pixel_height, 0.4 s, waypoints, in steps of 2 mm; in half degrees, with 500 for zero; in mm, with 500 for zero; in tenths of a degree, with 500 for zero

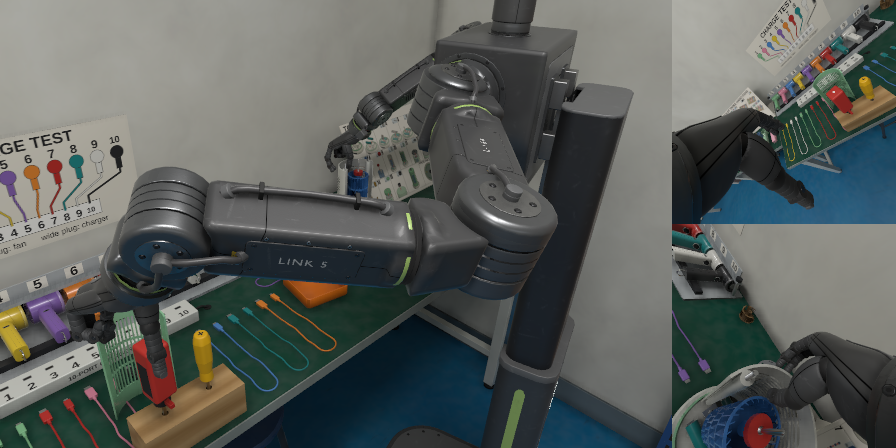R 23 564 1363, 3 100 -1, -91 3 41, 28, tips 13 19 104, 20 59 105, 5 60 105, -8 34 55, -19 34 49. L -208 378 414, -4 100 -8, 83 -1 -55, 81, tips 13 10 103, 20 -89 104, 5 -90 105, -9 -33 56, -18 -33 50. Base. Camera 1582, 1 48 88, 100 -2 0

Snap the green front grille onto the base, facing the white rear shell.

R339153531t500500500i500500500m500500500r500500500l500500500 L124346603499500500500t500500500i500500500m500501501r500500500l500500500 B500500500
